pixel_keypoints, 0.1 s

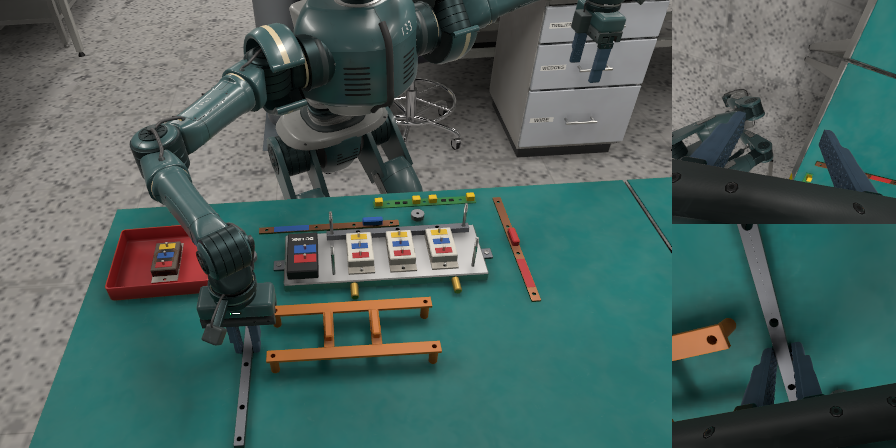R -143 194 939, 5 74 67, -100 6 1, 18. L 508 -322 1184, 2 75 66, 11 65 -75, 80. Base. Camera 780, -4 -74 -67

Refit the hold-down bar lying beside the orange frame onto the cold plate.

R399604500419676500404678500 L763176500 B500500500
